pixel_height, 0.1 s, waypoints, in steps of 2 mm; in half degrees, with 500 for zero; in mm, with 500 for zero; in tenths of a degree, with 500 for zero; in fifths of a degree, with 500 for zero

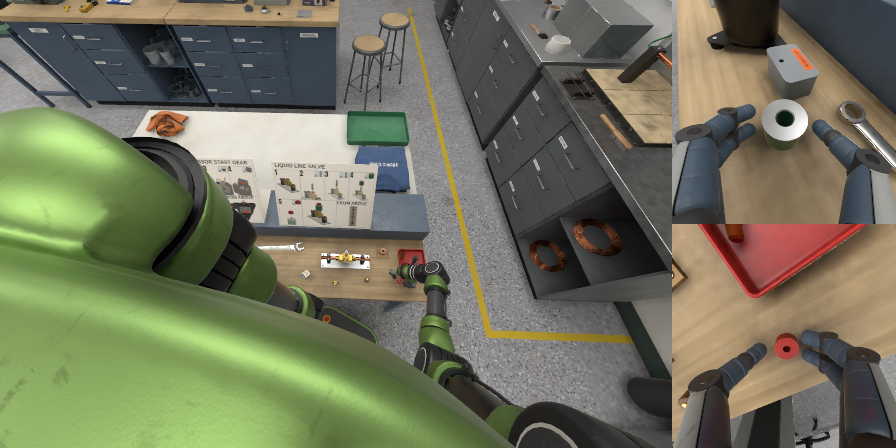R 292 1017 231, -1 100 0, 89 1 -46, 37, tips 0 -28 145, 12 26 146, -12 27 146. L -416 1006 285, -71 57 41, 51 0 86, 63, tips 0 41 146, 12 -39 147, -12 -40 147. Base. Head 29 63. Camera 1818, 0 89 45, 100 0 0

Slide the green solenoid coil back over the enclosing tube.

R400279399500500500501t500500500i500500500m500500500 L244267403499501500501t500500500i500500500 B500500500 E498500
